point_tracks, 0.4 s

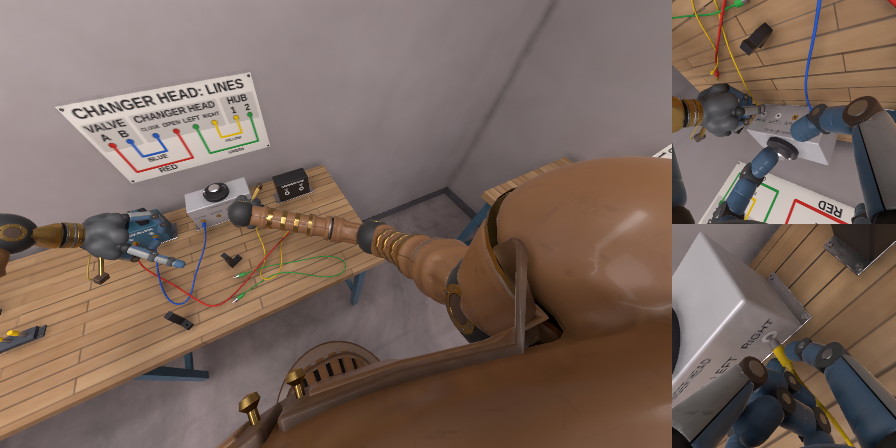R -372 -53 963, -29 -8 95, 31 94 17, 0, tips 0 27 137, 14 1 181, 0 -23 93, -14 2 181. L -546 41 703, 39 7 92, -50 85 14, 26, tips 0 23 163, 146 0 157, 0 -23 163, -146 0 157. Base. Camera 809, 0 -58 -81
0: (245.9, 211.3, 0.848)
1: (247.5, 208.4, 0.961)
2: (249.2, 212.8, 0.965)
3: (0.000, 0.027, 0.137)
4: (0.014, 0.001, 0.181)
5: (0.000, -0.023, 0.093)
6: (-0.014, 0.002, 0.181)
10: (111.0, 235.1, 0.593)
11: (158.1, 242.2, 0.706)
12: (163.8, 229.7, 0.700)
13: (0.000, 0.023, 0.163)
14: (0.146, 0.000, 0.157)
15: (0.000, -0.023, 0.163)
16: (-0.146, 0.000, 0.157)
base: (0.000, 0.000, 0.000)

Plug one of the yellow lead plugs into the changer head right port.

0: (245.2, 209.3, 0.853)
1: (246.8, 206.6, 0.966)
2: (248.6, 211.0, 0.969)
3: (0.000, 0.034, 0.122)
4: (0.004, 0.000, 0.176)
5: (0.000, -0.022, 0.103)
6: (-0.004, 0.000, 0.176)
10: (111.1, 235.0, 0.593)
11: (158.1, 242.2, 0.706)
12: (163.9, 229.6, 0.700)
13: (0.000, 0.024, 0.163)
14: (0.145, 0.000, 0.158)
15: (0.000, -0.023, 0.162)
